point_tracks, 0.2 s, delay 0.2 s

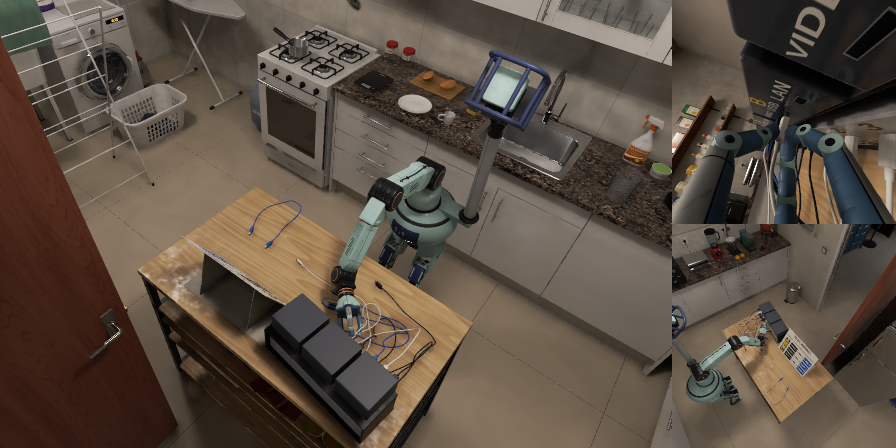R 55 379 1623, 11 72 -69, 9 68 72, 3, tips 0 -14 146, 7 4 146, -2 6 142. Base. Camera 1574, 6 -69 -72
0: (346.7, 304.9, 1.706)
1: (351.0, 332.6, 1.615)
2: (351.5, 336.0, 1.631)
3: (0.000, -0.014, 0.146)
4: (0.007, 0.004, 0.146)
5: (-0.002, 0.006, 0.142)
base: (0.000, 0.000, 0.000)

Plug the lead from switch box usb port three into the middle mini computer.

0: (345.4, 305.9, 1.702)
1: (349.4, 332.6, 1.606)
2: (350.1, 338.2, 1.633)
3: (0.000, 0.009, 0.132)
4: (-0.019, -0.011, 0.123)
5: (0.016, -0.009, 0.126)
